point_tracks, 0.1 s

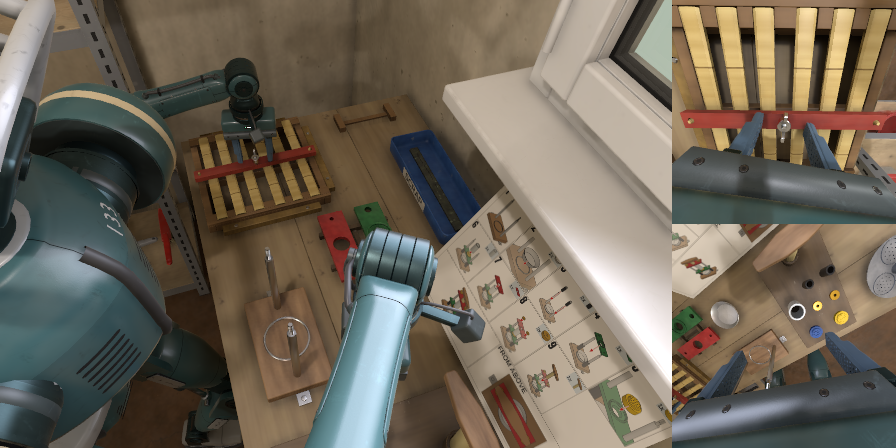R 50 164 594, -1 60 80, -2 80 -60, 110. L -185 -156 1094, -1 60 80, -99 8 -8, 56. Base. Camera 845, 1 -60 -80
0: (384.3, 311.1, 0.498)
1: (373.7, 307.5, 0.633)
2: (376.6, 409.0, 0.555)
10: (246.9, 113.5, 0.998)
11: (237.1, 155.9, 1.091)
12: (270.8, 153.6, 1.096)
base: (0.000, 0.000, 0.000)

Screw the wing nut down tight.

10: (246.8, 113.6, 0.998)
11: (237.4, 162.1, 1.079)
12: (269.9, 147.6, 1.108)
